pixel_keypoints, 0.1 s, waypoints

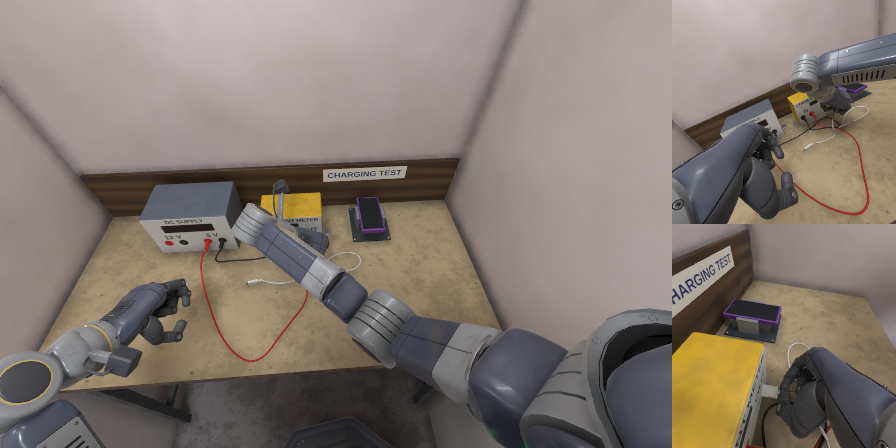R -66 56 777, -10 22 97, 98 20 6, 0, tips 17 42 105, 19 51 109, 6 45 63, -10 43 56, -22 41 51. L -272 165 534, 30 43 85, 3 89 -46, 11, tips 18 -29 106, 18 -65 108, 6 -44 74, -10 -40 66, -21 -39 60. Base. Camera 672, 0 -65 -76

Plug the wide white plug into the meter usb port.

R476518500469529499479532500t502506497i501492494m500500501r500500500l500500500 L292613500350648498353619503t500501501i501500500m500500500r500500500l500500500 B500500500
